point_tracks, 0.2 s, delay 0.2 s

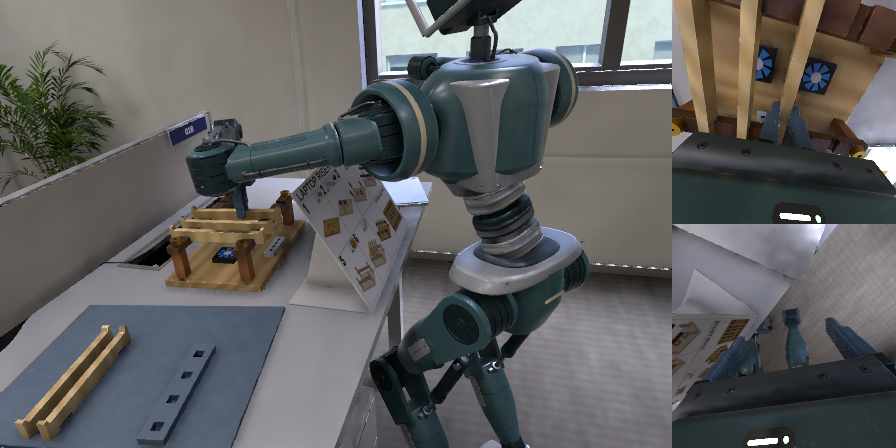R 241 -214 1324, 9 90 43, 82 -31 48, 110. L -239 -32 1230, 10 89 45, 24 -46 86, 13. Base. Camera 605, -9 -90 -43
0: (421.9, 101.6, 1.272)
1: (404.6, 151.0, 1.292)
2: (439.2, 140.1, 1.355)
10: (232.9, 166.7, 1.176)
11: (244.4, 207.9, 1.244)
12: (239.2, 213.5, 1.216)
base: (0.000, 0.000, 0.000)

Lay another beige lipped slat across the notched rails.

0: (421.9, 101.6, 1.272)
1: (404.7, 150.9, 1.292)
2: (439.3, 140.1, 1.355)
10: (233.8, 168.0, 1.182)
11: (244.5, 210.0, 1.245)
12: (240.2, 214.4, 1.222)
